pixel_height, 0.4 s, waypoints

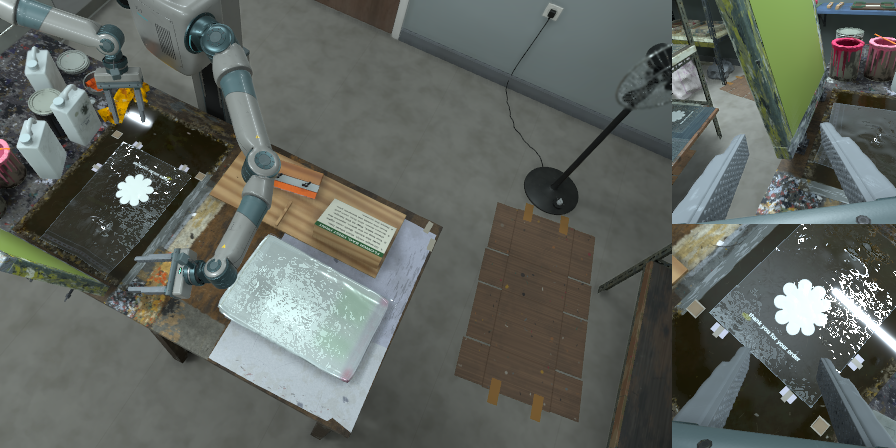R -529 1344 1042, 4 94 -34, -99 -1 -15, 70. L -410 1342 505, -92 38 8, 5 -10 99, 75. Base. Camera 1579, 9 88 46, 99 -11 0

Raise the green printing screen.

done
